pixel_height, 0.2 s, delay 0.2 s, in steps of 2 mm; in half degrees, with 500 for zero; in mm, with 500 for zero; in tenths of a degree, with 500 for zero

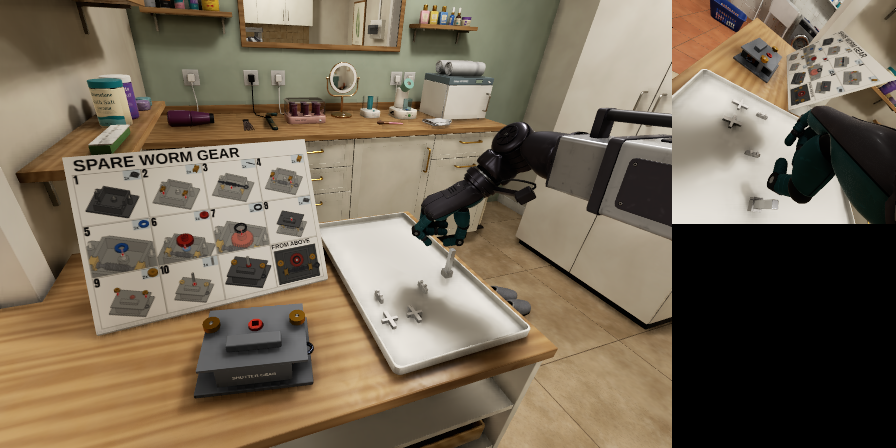R 214 358 551, 0 100 0, -100 0 -2, 7, tips 18 29 104, 18 67 105, 6 36 87, -8 31 78, -18 32 70. Base. Camera 1297, 2 50 87, 100 -4 0

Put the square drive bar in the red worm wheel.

R450242467499470500501t500500500i500499500m500501500r500500499l500500501
